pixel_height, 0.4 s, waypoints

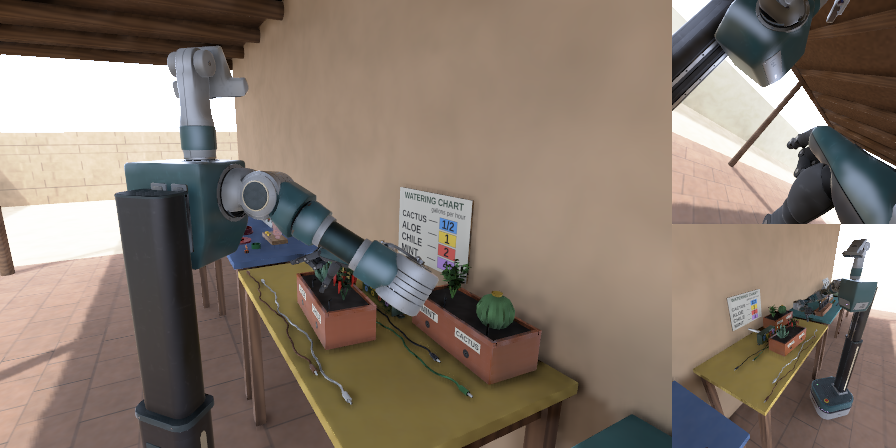R -83 383 990, -73 68 10, -68 -73 1, 72, tips 15 -12 123, 15 106 124, 6 43 74, -10 40 66, -21 39 60. Base. Camera 626, 0 23 97, 100 1 0

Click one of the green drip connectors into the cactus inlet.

R302275255474464490499t500500500i500500500m500500500r500500500l500500500 B500500500
